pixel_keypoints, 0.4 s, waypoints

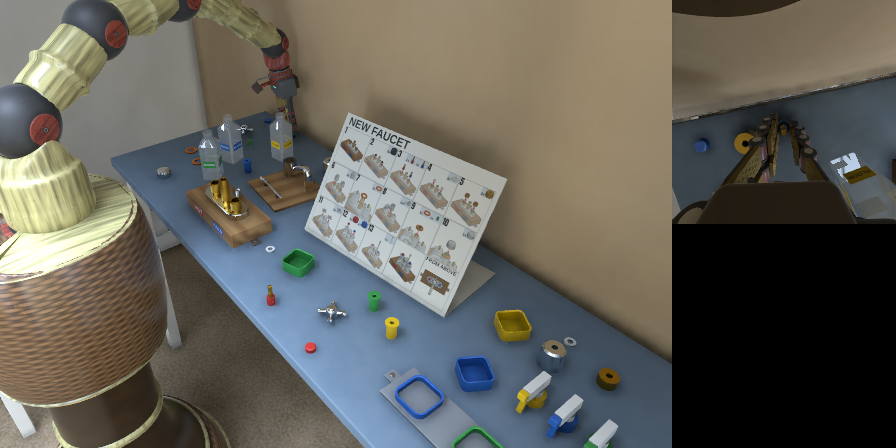R -139 -304 1738, 14 75 64, 47 52 -71, 16. Base. Camera 809, 0 -81 -59

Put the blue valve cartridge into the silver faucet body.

R440244428448300429450306431 B500500500
